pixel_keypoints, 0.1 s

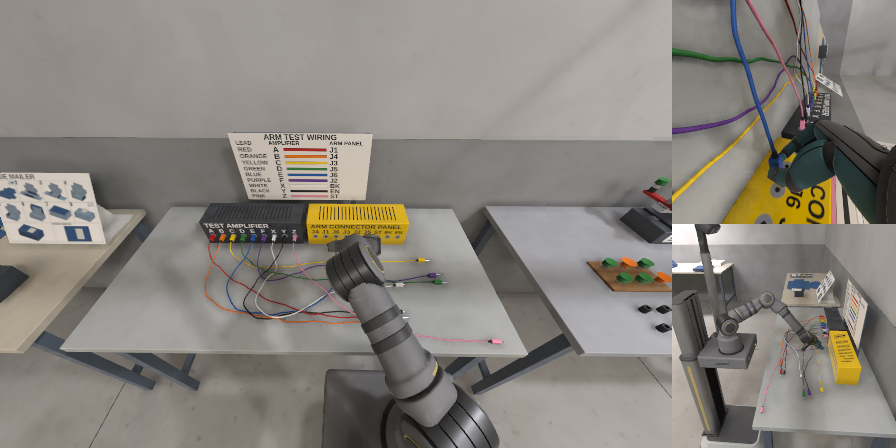R 1 87 916, 0 3 100, -100 1 0, 3, tips 13 29 104, 13 51 105, 6 38 52. Base. Camera 759, 0 -71 -70

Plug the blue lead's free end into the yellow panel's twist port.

R499534501501532501498532501t501509497i501491497m500500500 B500500500
